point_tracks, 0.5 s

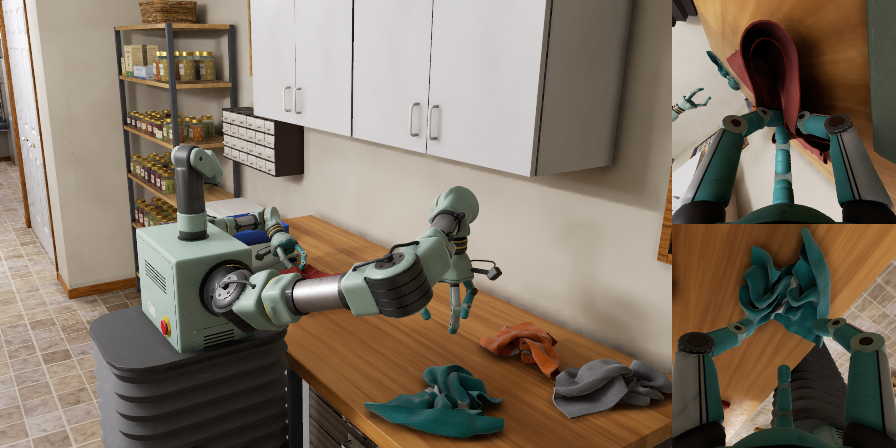R 235 197 1326, -1 96 28, -84 15 -52, 74, tips 0 -45 146, 39 22 146, -39 22 147. L -126 150 2059, 46 71 -54, -30 69 66, 4, tips 0 11 144, 7 -4 142, -8 -6 143. Base. Camera 765, 1 -96 -28
0: (450.2, 262.8, 1.293)
1: (463.4, 311.8, 1.351)
2: (429.9, 321.9, 1.302)
3: (0.000, -0.045, 0.146)
4: (0.039, 0.022, 0.146)
5: (-0.039, 0.022, 0.147)
10: (281.3, 242.4, 2.123)
11: (295.5, 271.5, 2.067)
12: (297.4, 266.8, 2.051)
13: (0.000, 0.011, 0.144)
14: (0.007, -0.004, 0.142)
15: (-0.008, -0.006, 0.143)
base: (0.000, 0.000, 0.000)

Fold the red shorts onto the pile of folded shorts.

0: (450.4, 263.0, 1.292)
1: (463.5, 311.9, 1.351)
2: (430.0, 322.0, 1.301)
10: (280.4, 242.6, 2.129)
11: (294.7, 271.3, 2.071)
12: (296.3, 267.4, 2.058)
13: (0.000, 0.005, 0.140)
14: (-0.001, 0.000, 0.137)
15: (0.002, 0.001, 0.137)
